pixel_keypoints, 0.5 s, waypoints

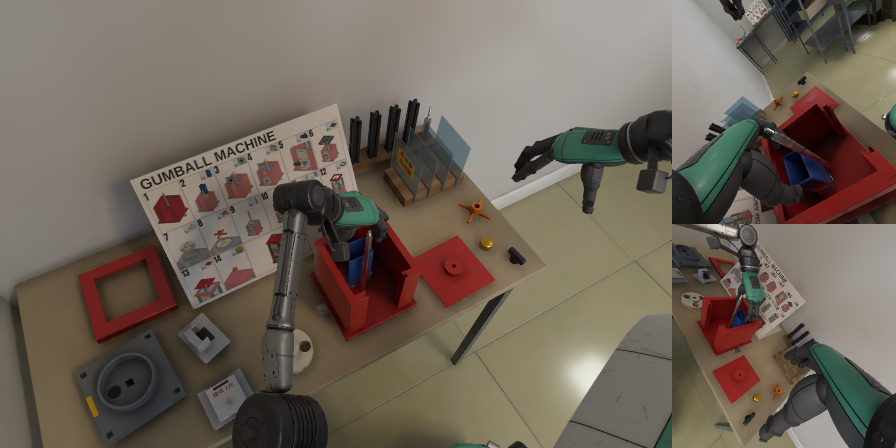R 353 -55 771, -2 56 83, -82 -49 31, 96, tips 15 -12 123, 21 106 124, 4 106 125, -13 107 122, -28 104 102. L 44 33 908, 0 53 85, -89 39 -24, 64, tips 15 -6 124, 24 -85 126, 6 -86 126, -10 -42 59, -21 -40 54. Base. Camera 925, 1 -56 -83

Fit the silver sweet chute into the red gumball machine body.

R748370500t500500500 L528418397505494408545469409t500499500i500500500m500500500r500502507l500500505
